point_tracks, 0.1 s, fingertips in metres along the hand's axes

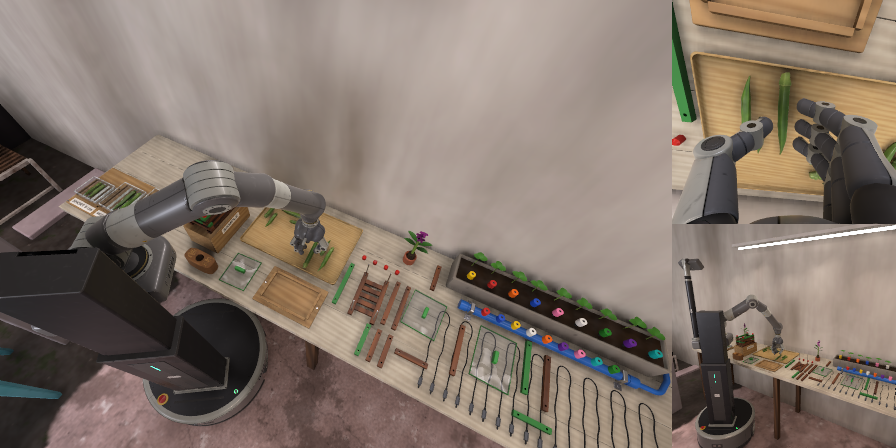R -105 94 1235, -7 58 81, -93 -32 16, 29, tips 0 -27 176, 30 25 178, 0 25 178, -30 25 178. Base. Camera 1139, 6 -58 -81
0: (309.1, 229.5, 1.138)
1: (314.8, 248.2, 1.231)
2: (303.7, 244.2, 1.239)
3 thumb: (0.000, -0.027, 0.176)
4 index: (0.030, 0.025, 0.178)
5 middle: (0.000, 0.025, 0.178)
6 ring: (-0.030, 0.025, 0.178)
base: (0.000, 0.000, 0.000)

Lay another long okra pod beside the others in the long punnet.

0: (309.1, 230.4, 1.143)
1: (314.9, 249.0, 1.236)
2: (303.9, 245.0, 1.244)
